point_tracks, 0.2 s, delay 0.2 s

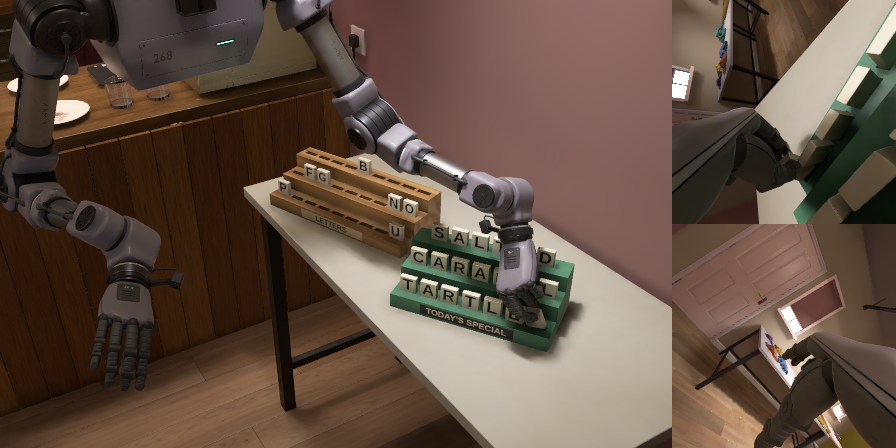R -310 225 1103, -15 99 -9, 37 -3 -93, 96, tips 15 -12 123, 26 105 124, 5 106 125, -16 106 122, -40 102 103. L 372 166 1412, 54 78 32, 51 -61 60, 8, tips 15 -36 125, 21 -58 126, 5 -59 125, -12 -43 56, -28 -40 51. Base. Camera 965, -4 -85 -52
0: (140.8, 293.7, 1.113)
1: (123.4, 367.8, 1.156)
2: (131.5, 380.2, 1.049)
3: (0.015, -0.012, 0.123)
4: (0.026, 0.105, 0.124)
5: (0.005, 0.106, 0.125)
6: (-0.016, 0.106, 0.122)
7: (-0.040, 0.102, 0.103)
10: (500.1, 262.3, 1.373)
11: (532.4, 305.0, 1.420)
12: (527.2, 314.9, 1.403)
13: (0.015, -0.036, 0.125)
14: (0.021, -0.058, 0.126)
15: (0.005, -0.059, 0.125)
16: (-0.012, -0.043, 0.056)
17: (-0.028, -0.040, 0.051)
base: (0.000, 0.000, 0.000)

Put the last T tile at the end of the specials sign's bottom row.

0: (141.0, 293.7, 1.113)
1: (123.6, 367.7, 1.156)
2: (131.8, 380.1, 1.048)
10: (517.3, 258.2, 1.383)
11: (536.7, 309.0, 1.429)
12: (533.3, 314.8, 1.414)
13: (0.016, -0.047, 0.121)
14: (0.020, -0.051, 0.124)
15: (0.005, -0.054, 0.123)
17: (-0.027, -0.039, 0.051)
